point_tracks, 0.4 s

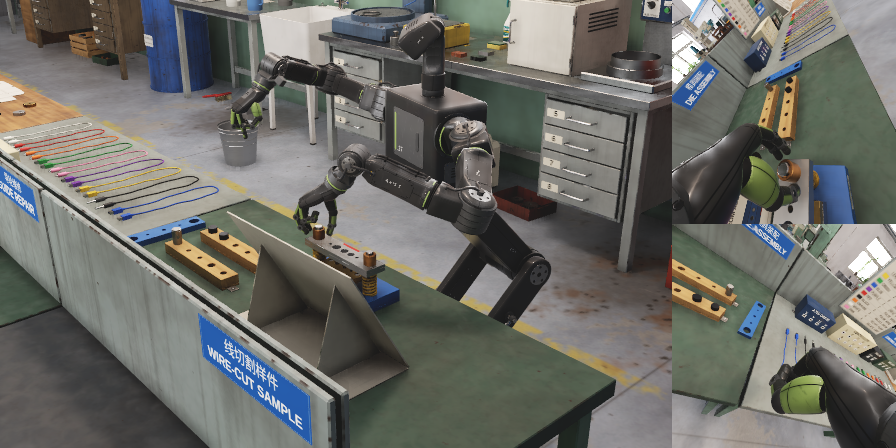R -270 -277 2442, 3 92 39, -91 19 -38, 0, tips 37 62 87, 17 56 127, 6 46 89, -11 43 87, -28 45 87. L -44 12 1963, 3 91 41, 93 12 -34, 42, tips 15 -18 125, 24 -75 126, 6 -76 125, -10 -40 66, -21 -39 60. Base. Camera 939, -3 -91 -41
0: (243.9, 94.2, 2.395)
1: (250.1, 132.2, 2.445)
2: (243.9, 133.2, 2.438)
3: (0.037, 0.062, 0.087)
4: (0.017, 0.056, 0.127)
5: (0.006, 0.046, 0.089)
6: (-0.011, 0.043, 0.087)
7: (-0.028, 0.045, 0.087)
10: (315.3, 182.6, 1.915)
11: (329.0, 229.6, 1.953)
12: (305.7, 226.5, 1.974)
13: (0.015, -0.018, 0.125)
14: (0.024, -0.075, 0.126)
15: (0.006, -0.076, 0.125)
16: (-0.010, -0.040, 0.066)
17: (-0.021, -0.039, 0.060)
base: (0.000, 0.000, 0.000)

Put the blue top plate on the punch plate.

0: (243.3, 95.0, 2.393)
1: (249.5, 133.0, 2.444)
2: (243.3, 133.9, 2.436)
3: (0.021, 0.045, 0.081)
4: (0.017, 0.047, 0.124)
5: (0.006, 0.044, 0.074)
6: (-0.010, 0.040, 0.066)
7: (-0.022, 0.038, 0.061)
10: (315.5, 181.3, 1.914)
11: (329.2, 228.4, 1.952)
12: (305.8, 225.3, 1.973)
17: (-0.021, -0.039, 0.059)
